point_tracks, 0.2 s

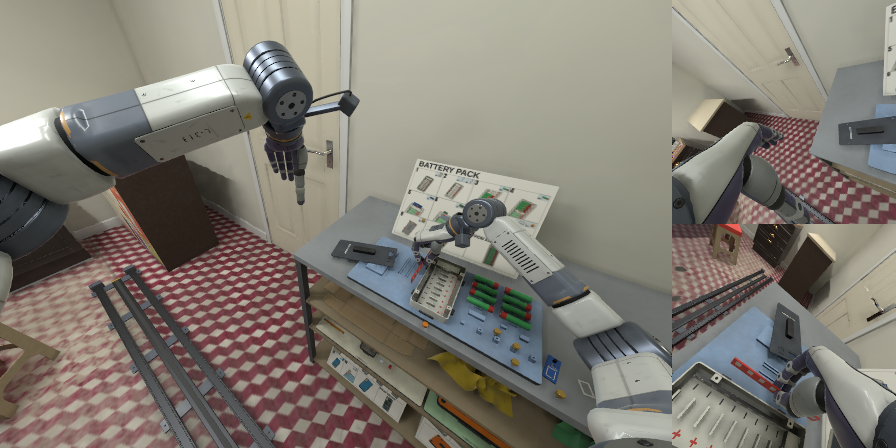R 266 111 681, 5 83 56, -80 -30 52, 0, tips 16 40 124, 23 53 125, 6 53 125, -10 41 57, -21 40 52. L -83 -83 490, 0 81 58, 23 57 -79, 96, tips 15 12 123, 21 -106 124, 4 -106 125, -13 -107 122, -28 -104 102. Base. Camera 559, 0 -81 -58
0: (430.0, 227.1, 0.614)
1: (425.9, 260.7, 0.676)
2: (419.3, 258.2, 0.686)
3: (0.016, 0.040, 0.124)
4: (0.023, 0.053, 0.125)
5: (0.006, 0.053, 0.125)
6: (-0.010, 0.041, 0.057)
7: (-0.021, 0.040, 0.052)
10: (290.5, 126.8, 0.420)
11: (299.6, 197.8, 0.444)
12: (294.7, 174.6, 0.536)
13: (0.015, 0.012, 0.123)
14: (0.021, -0.106, 0.124)
15: (0.004, -0.106, 0.125)
16: (-0.013, -0.107, 0.122)
17: (-0.028, -0.104, 0.102)
base: (0.000, 0.000, 0.000)

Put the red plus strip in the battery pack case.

0: (442.3, 235.6, 0.588)
1: (440.9, 271.2, 0.642)
2: (433.6, 268.8, 0.654)
3: (0.017, 0.055, 0.119)
4: (0.022, 0.046, 0.122)
5: (0.005, 0.045, 0.122)
6: (-0.010, 0.042, 0.056)
7: (-0.021, 0.041, 0.051)
10: (290.7, 126.7, 0.419)
11: (299.7, 197.8, 0.443)
12: (294.8, 174.6, 0.535)
